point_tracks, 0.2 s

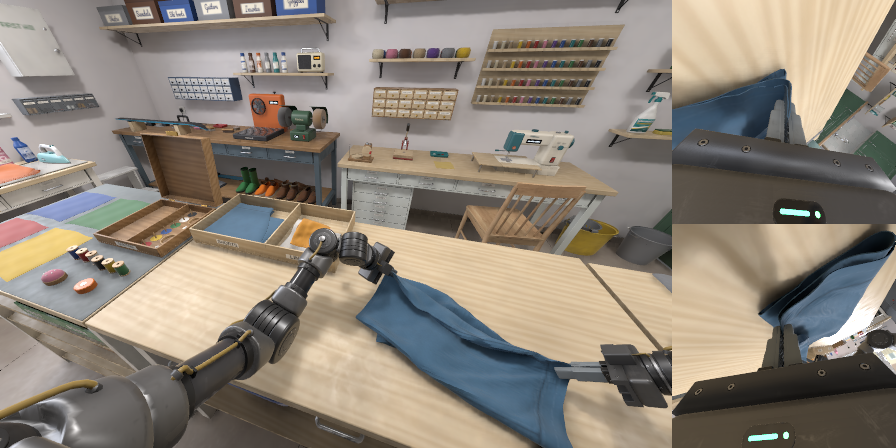R 495 320 488, -62 41 67, -67 19 -72, 3. L 181 156 723, 65 43 63, 51 -86 6, 3. Base. Camera 1452, 0 -82 -57
0: (648.3, 372.2, 0.407)
1: (562.1, 366.4, 0.496)
2: (562.8, 373.4, 0.480)
10: (370.8, 259.1, 0.647)
11: (392.9, 268.4, 0.724)
12: (389.3, 274.5, 0.722)
base: (0.000, 0.000, 0.000)

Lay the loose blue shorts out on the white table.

0: (648.1, 371.7, 0.408)
1: (562.1, 366.9, 0.496)
2: (562.8, 372.9, 0.481)
10: (371.5, 258.3, 0.648)
11: (392.8, 268.4, 0.725)
12: (389.6, 273.9, 0.723)
